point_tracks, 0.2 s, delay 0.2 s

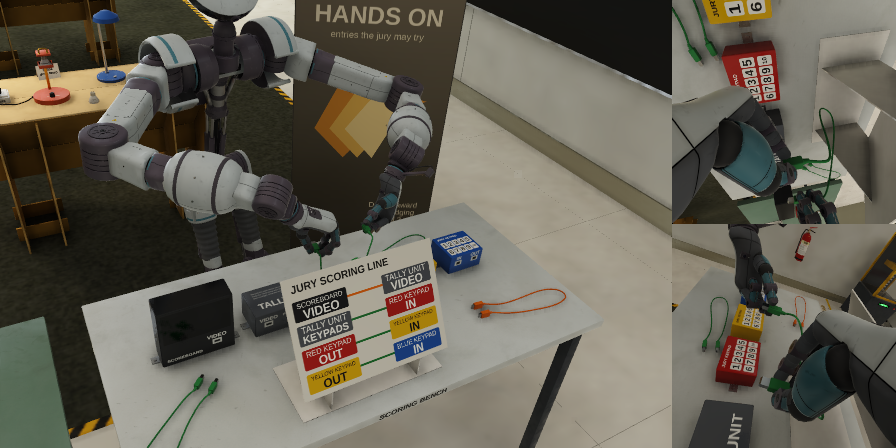R -51 61 1617, -6 68 73, 98 -10 17, 8, tips 21 42 153, 30 72 155, 5 70 154. L 89 1 1714, -57 50 -65, 8 -76 -65, 0, tips 23 -44 153, 24 -72 155, 9 -56 79. Base. Camera 1268, 6 -81 -58
0: (317.3, 214.8, 1.529)
1: (310.4, 246.7, 1.614)
2: (320.8, 245.5, 1.619)
3: (0.021, 0.042, 0.153)
4: (0.030, 0.072, 0.155)
5: (0.005, 0.070, 0.154)
10: (388.8, 202.9, 1.792)
11: (367.1, 220.5, 1.708)
12: (366.4, 225.9, 1.721)
13: (0.023, -0.044, 0.153)
14: (0.024, -0.072, 0.155)
15: (0.009, -0.056, 0.079)
base: (0.000, 0.000, 0.000)

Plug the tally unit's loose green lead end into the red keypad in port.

0: (322.9, 250.5, 1.574)
1: (315.5, 280.2, 1.657)
2: (322.7, 279.4, 1.661)
3: (0.024, 0.067, 0.145)
4: (0.029, 0.054, 0.149)
5: (0.006, 0.062, 0.151)
10: (390.2, 221.0, 1.826)
11: (371.6, 237.9, 1.734)
12: (370.0, 243.0, 1.747)
13: (0.025, -0.055, 0.150)
14: (0.026, -0.062, 0.151)
